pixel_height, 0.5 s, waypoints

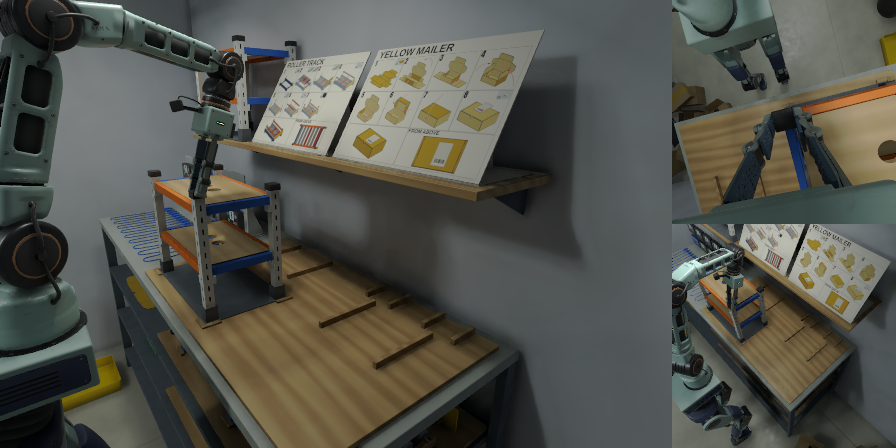R -322 200 910, -24 95 -19, -61 0 79, 31. Base. Camera 568, 0 30 95, 100 -1 0

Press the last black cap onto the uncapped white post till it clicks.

R198189359501500500489
